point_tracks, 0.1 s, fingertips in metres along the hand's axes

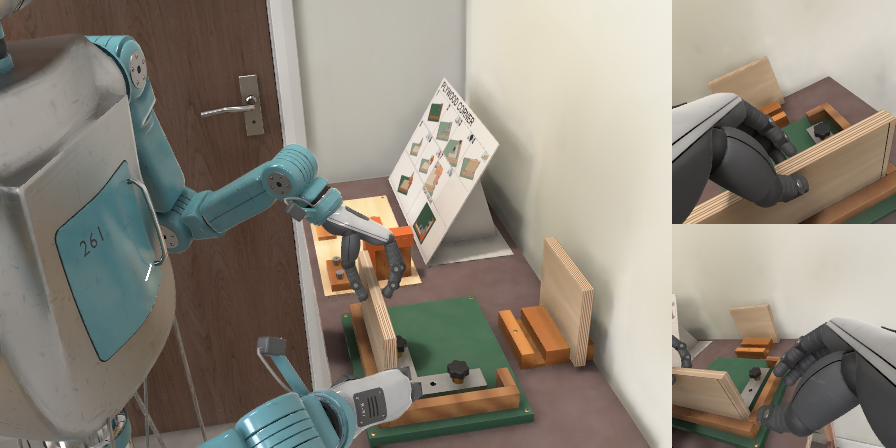R 40 191 886, -6 10 99, 99 -13 7, 34, tips 15 22 125, 21 71 125, 4 71 125. L 60 102 1132, 13 98 13, -99 14 -6, 22, tips 15 -28 125, 21 -65 125, 5 -65 126. Base. Camera 816, -8 -86 -50
0: (380.0, 395.9, 0.767)
1: (346.2, 385.5, 0.884)
2: (390.5, 379.1, 0.888)
3 thumb: (0.015, 0.022, 0.125)
4 index: (0.021, 0.071, 0.125)
5 middle: (0.004, 0.071, 0.125)
10: (364.4, 212.1, 1.116)
11: (360.5, 291.3, 1.131)
12: (387.7, 287.4, 1.133)
13 thumb: (0.015, -0.028, 0.125)
14 index: (0.021, -0.065, 0.125)
15 middle: (0.005, -0.065, 0.126)
base: (0.000, 0.000, 0.000)

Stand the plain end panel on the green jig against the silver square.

0: (380.0, 395.9, 0.767)
1: (346.3, 385.5, 0.884)
2: (390.4, 379.2, 0.888)
3 thumb: (0.015, 0.022, 0.124)
5 middle: (0.004, 0.071, 0.126)
10: (372.2, 195.5, 1.104)
11: (366.2, 275.9, 1.120)
12: (398.5, 271.0, 1.123)
13 thumb: (0.015, -0.024, 0.125)
14 index: (0.021, -0.069, 0.125)
15 middle: (0.005, -0.069, 0.125)
